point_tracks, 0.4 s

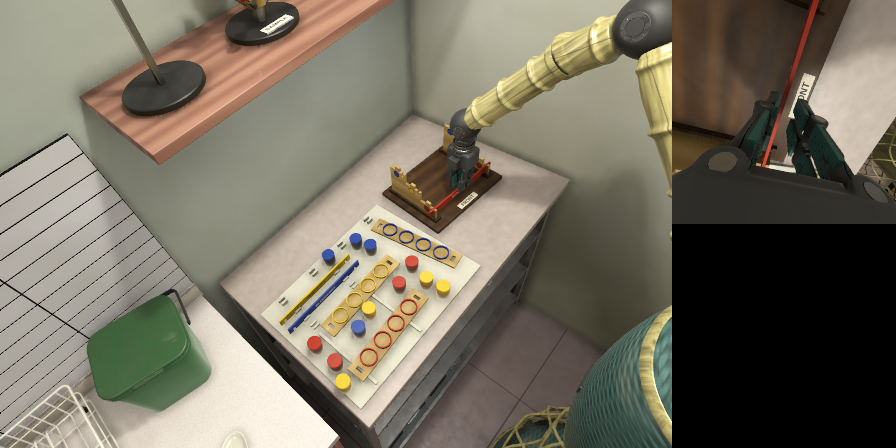R 399 -137 1355, 16 61 77, 64 53 -55, 20. Base. Camera 1123, -16 -61 -77
0: (462.0, 152.7, 1.262)
1: (454.5, 177.4, 1.366)
2: (464.5, 183.4, 1.344)
base: (0.000, 0.000, 0.000)

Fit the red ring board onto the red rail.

0: (450.6, 169.7, 1.200)
1: (438.3, 191.2, 1.315)
2: (459.4, 203.9, 1.272)
